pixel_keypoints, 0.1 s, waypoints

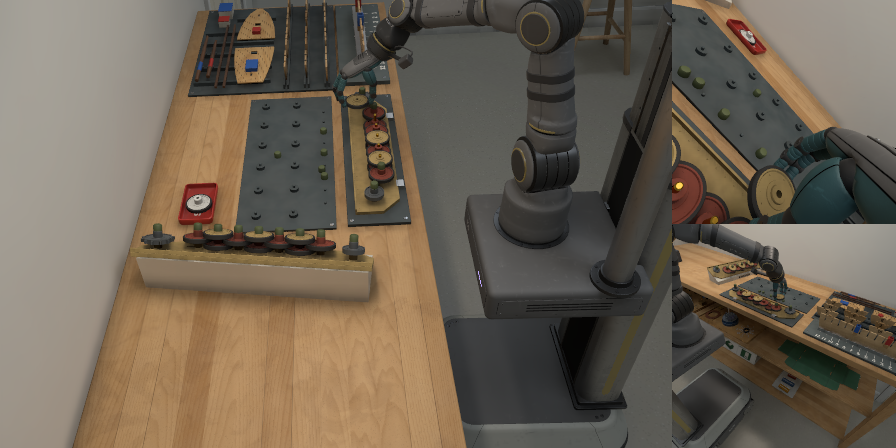R 44 -269 1429, 3 73 68, -100 4 1, 45, tips 13 9 105, 21 66 105, 6 67 106. Base. Camera 1673, -4 -73 -68

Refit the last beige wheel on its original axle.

R538250489549325489526327489t501513499i499495499m500492499 B501501500
